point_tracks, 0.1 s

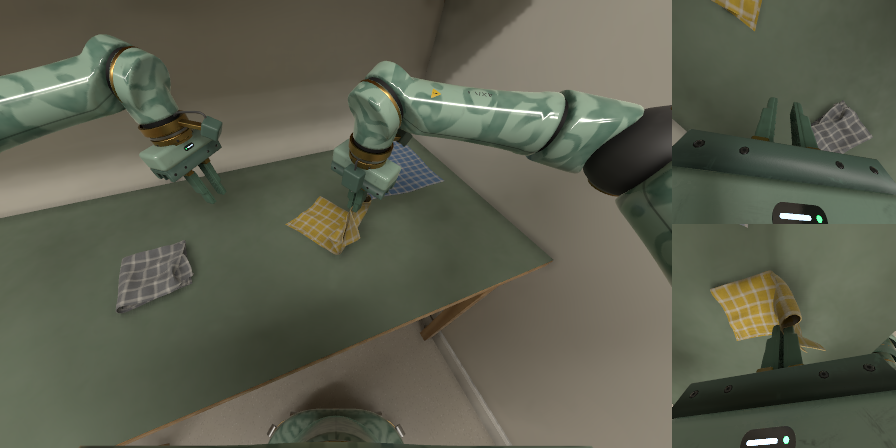R 40 -42 470, -11 58 81, 78 55 -29, 2. L -251 -64 461, 15 66 73, -42 71 -56, 19. Base. Head 0 50. Camera 1253, 0 -64 -77
0: (366.5, 156.2, 0.373)
1: (349.6, 200.3, 0.473)
2: (358.2, 205.9, 0.467)
10: (173.8, 136.9, 0.373)
11: (206.1, 198.2, 0.450)
12: (219.9, 186.1, 0.472)
base: (0.000, 0.000, 0.000)
head: (0.000, 0.874)

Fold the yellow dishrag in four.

0: (353.6, 150.0, 0.379)
1: (342.9, 197.0, 0.477)
2: (350.6, 201.5, 0.470)
10: (173.8, 136.8, 0.373)
11: (206.1, 198.2, 0.450)
12: (220.0, 186.1, 0.472)
